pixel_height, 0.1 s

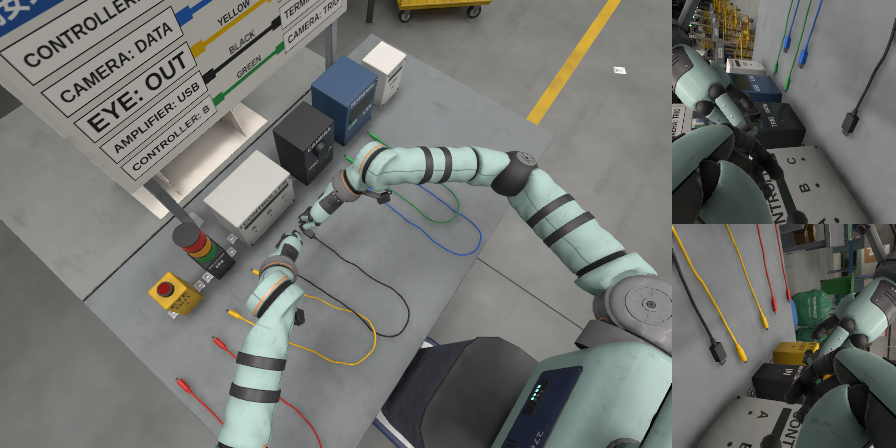R -43 666 304, -46 82 34, -60 0 -80, 18, tips 13 18 91, 14 61 91, 5 37 63. L -107 668 216, -49 82 30, -52 0 -86, 18, tips 14 -18 90, 14 -60 91, 5 -36 63. Base. Camera 821, 2 92 38, 100 -2 0

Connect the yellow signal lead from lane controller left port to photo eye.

R308212150500500499500t500500500i500499500m500501500 L277250148500500500501t500501499i499499501m500500500
